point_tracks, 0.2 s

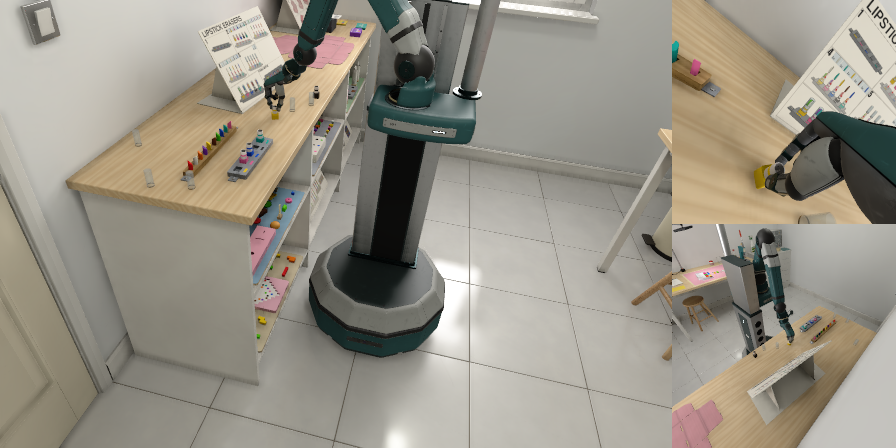R -217 -417 1611, -6 79 62, -85 -36 37, 5, tips 15 32 125, 15 61 126, 7 43 74. Base. Camera 1526, 6 -78 -62
0: (273.2, 72.0, 1.537)
1: (276.7, 106.4, 1.607)
2: (271.0, 104.5, 1.616)
3: (0.015, 0.032, 0.125)
4: (0.015, 0.061, 0.126)
5: (0.007, 0.043, 0.074)
base: (0.000, 0.000, 0.000)

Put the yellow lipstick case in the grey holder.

0: (273.2, 71.9, 1.537)
1: (276.1, 106.1, 1.607)
2: (271.6, 104.6, 1.615)
3: (0.015, 0.038, 0.123)
4: (0.016, 0.055, 0.124)
5: (0.007, 0.043, 0.072)
